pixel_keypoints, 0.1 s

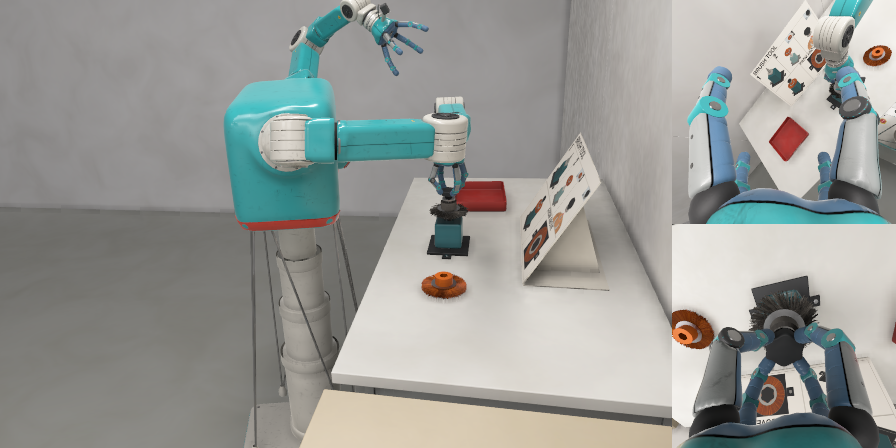R 302 -93 1567, 7 92 39, 95 -18 26, 34, tips 0 -23 122, 24 0 122, 0 24 122, -23 0 122. L 208 -488 1645, 71 67 -21, -50 27 -82, 126, tips 0 73 123, 73 0 123, 0 -73 123, -73 0 123. Base. Camera 709, -8 -92 -38

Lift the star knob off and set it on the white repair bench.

R611381499607449496615442503t500529481i459500468m500459468r541500468 L542203500562242500582240500
